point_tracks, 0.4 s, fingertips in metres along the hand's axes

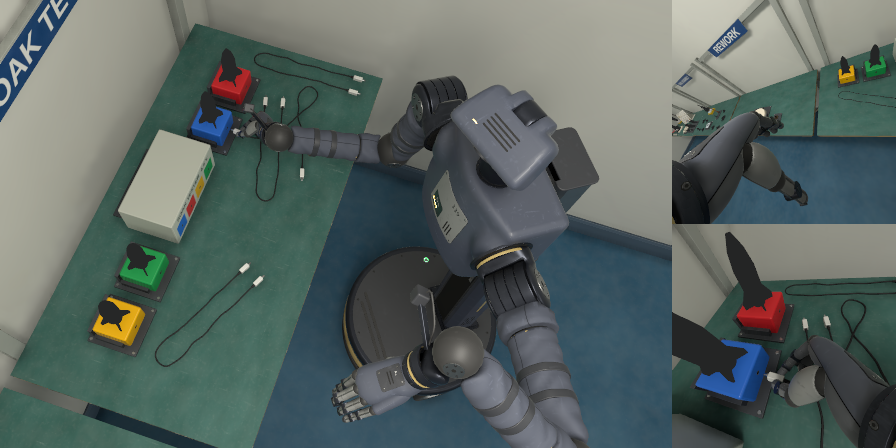R -266 -261 1835, -73 24 64, 30 -73 61, 1, tips 18 35 124, 17 57 124, 7 45 62, -10 43 56, -22 42 51. L 60 272 1090, -5 40 91, 96 -23 16, 96, tips 15 12 123, 21 -106 124, 4 -106 125, -13 -107 122, -28 -104 102. Base. Camera 1635, 5 -40 -91
0: (269.5, 116.6, 1.759)
1: (239.9, 133.4, 1.829)
2: (242.7, 128.7, 1.842)
3 thumb: (0.018, 0.035, 0.124)
4 index: (0.017, 0.057, 0.124)
5 middle: (0.007, 0.045, 0.062)
6 ring: (-0.010, 0.043, 0.056)
7 little: (-0.022, 0.042, 0.051)
10: (378.4, 370.5, 0.980)
11: (402.7, 375.0, 1.099)
12: (337.2, 393.4, 1.081)
13 thumb: (0.015, 0.012, 0.123)
14 index: (0.021, -0.106, 0.124)
15 middle: (0.004, -0.106, 0.125)
16 ring: (-0.013, -0.107, 0.122)
17 little: (-0.028, -0.104, 0.102)
base: (0.000, 0.000, 0.000)

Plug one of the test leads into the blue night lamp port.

0: (268.8, 115.2, 1.763)
1: (238.5, 132.2, 1.830)
2: (241.0, 127.5, 1.843)
3 thumb: (0.019, 0.046, 0.120)
4 index: (0.018, 0.045, 0.120)
5 middle: (0.006, 0.045, 0.063)
6 ring: (-0.010, 0.044, 0.055)
7 little: (-0.021, 0.042, 0.051)
10: (378.3, 370.6, 0.980)
11: (402.6, 375.1, 1.099)
12: (337.2, 393.5, 1.081)
